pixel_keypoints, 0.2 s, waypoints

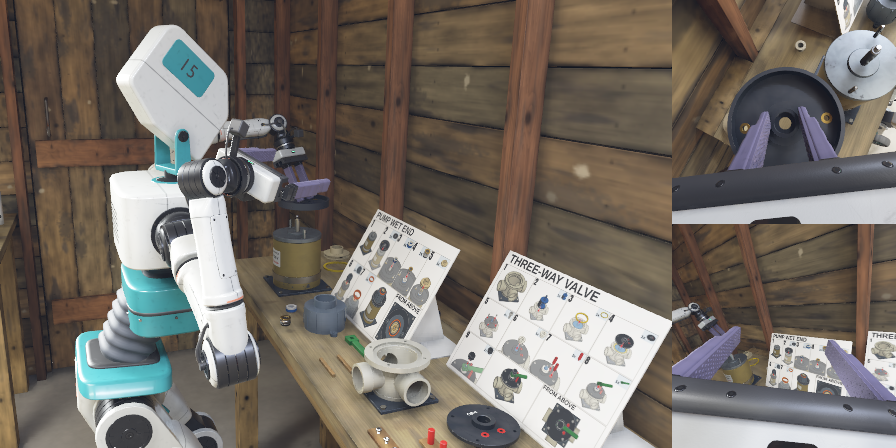R -79 -106 1167, 52 -13 85, 79 47 -41, 128. L -104 -91 1988, 37 93 -3, -56 19 -81, 42. Base. Camera 656, 2 -97 -25

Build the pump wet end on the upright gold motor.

R421424500 L458400488462453488474450481 B500500500
